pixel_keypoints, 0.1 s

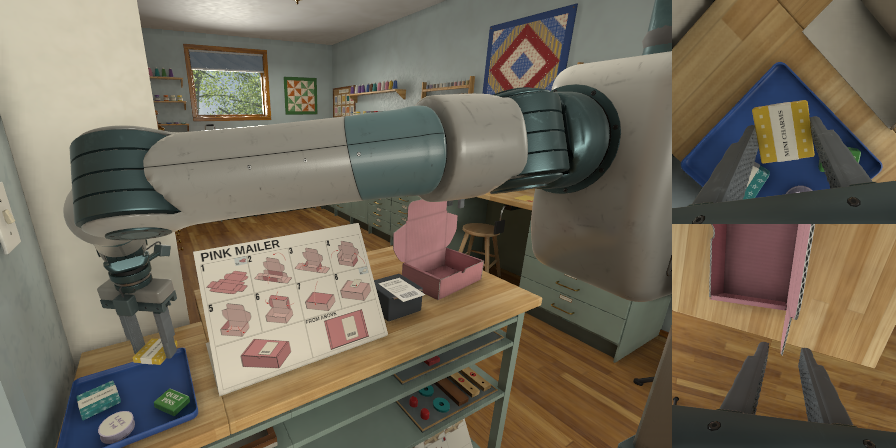R 433 -74 1236, 3 96 29, -59 -22 78, 36. L -385 265 723, 2 91 41, 99 3 -13, 60. Base. Camera 544, -1 -95 -30

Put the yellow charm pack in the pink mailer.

R620419500 L307594428340672434305668431 B500500500
